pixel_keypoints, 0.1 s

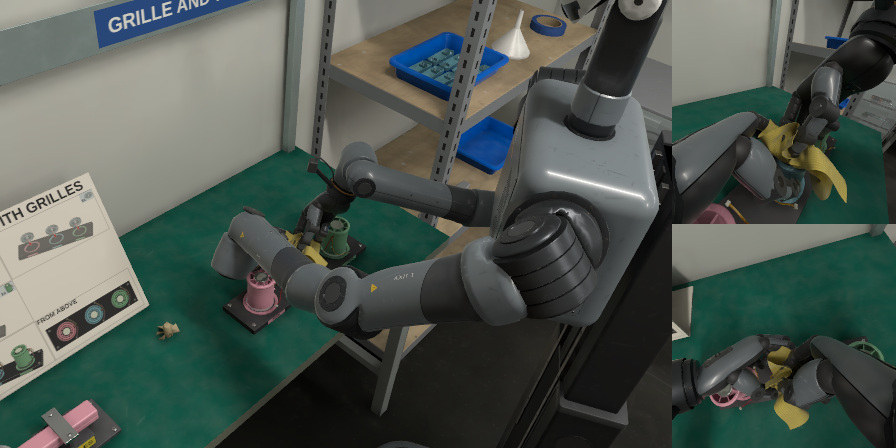R -71 51 1360, -34 93 -12, -35 -1 94, 0, tips 21 52 117, 25 64 125, 6 47 122, -14 43 56. L -85 75 1400, 62 47 63, 24 65 -72, 47, tips 16 -16 123, 27 -81 125, 6 -79 125, -13 -42 57. Camera 1042, 10 -75 -65

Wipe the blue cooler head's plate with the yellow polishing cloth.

R483448504465527504463526504t499509496i499485495m500493495r500500500 L423512500463563504457538496t503473494i499516498m500515496r500501501
